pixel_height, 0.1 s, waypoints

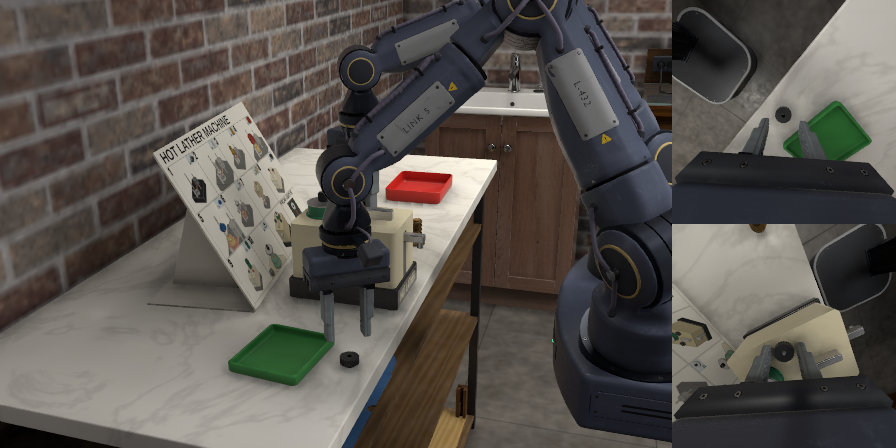R 31 403 1229, 0 100 0, 74 0 -67, 35. L 2 497 942, 0 100 -1, -96 0 -27, 42. Base. Camera 555, -1 34 94, 100 3 0

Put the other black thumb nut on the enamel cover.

R360199152500439500500 L347328058500500500500 B501500500
